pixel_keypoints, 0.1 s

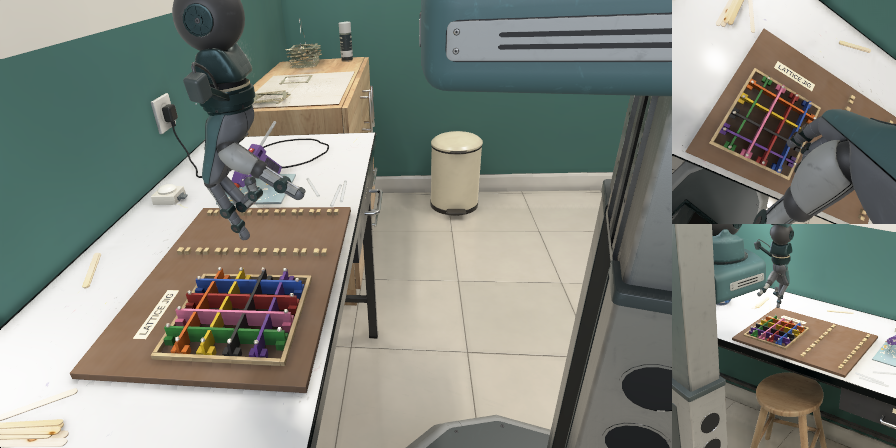R -88 -14 603, 64 75 16, -67 44 60, 71, tips 15 -12 123, 15 106 124, 6 43 75. Base. Camera 1219, -8 -86 -50

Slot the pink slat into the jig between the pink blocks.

R369368496453455498414500494t500500501i500500500m500500500 B500500500
